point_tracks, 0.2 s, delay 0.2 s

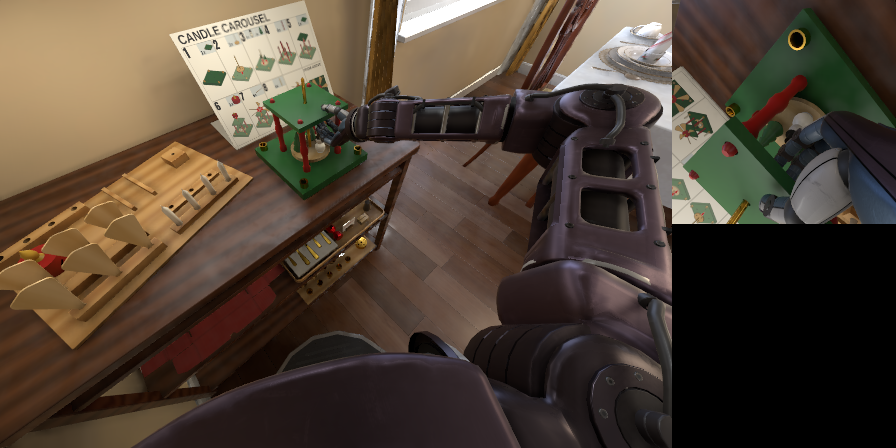R -25 -262 550, -71 -64 30, 1 41 91, 21, tips 13 21 103, 19 55 105, 2 54 104, -10 53 101, -23 54 92. Base. Camera 484, 0 -54 -84
0: (361.5, 141.0, 0.514)
1: (324.0, 107.0, 0.531)
2: (325.0, 121.4, 0.568)
3: (0.013, 0.021, 0.103)
4: (0.019, 0.055, 0.105)
5: (0.002, 0.054, 0.104)
6: (-0.010, 0.053, 0.101)
7: (-0.023, 0.054, 0.092)
base: (0.000, 0.000, 0.000)

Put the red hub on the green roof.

0: (364.4, 143.0, 0.511)
1: (326.6, 107.4, 0.525)
2: (327.5, 124.3, 0.569)
3: (0.012, 0.019, 0.104)
4: (0.018, 0.060, 0.106)
5: (0.002, 0.059, 0.105)
6: (-0.010, 0.059, 0.102)
7: (-0.023, 0.061, 0.092)
